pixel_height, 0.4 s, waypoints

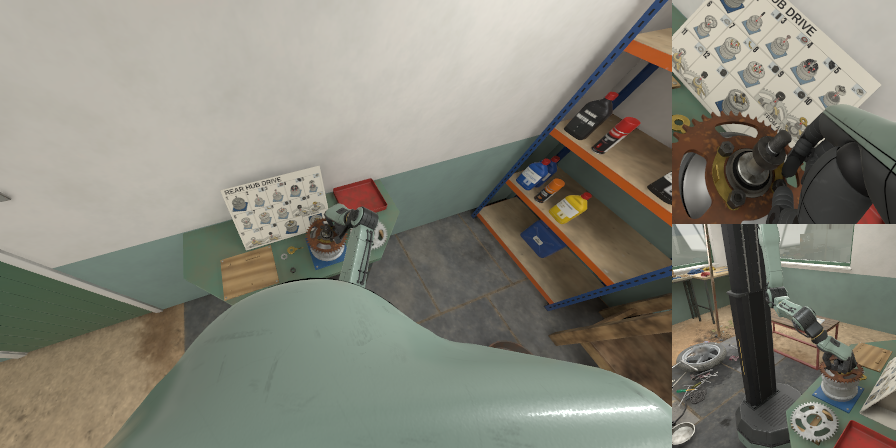R -6 848 515, -5 100 6, -58 -7 81, 4, tips 22 40 129, 24 73 131, 8 52 83, -13 49 74. Base. Head -14 58. Camera 993, 0 84 54, 100 0 0

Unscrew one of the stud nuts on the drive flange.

R334228141501553500501t500500500i500500500m500500506r500499505 B500500500
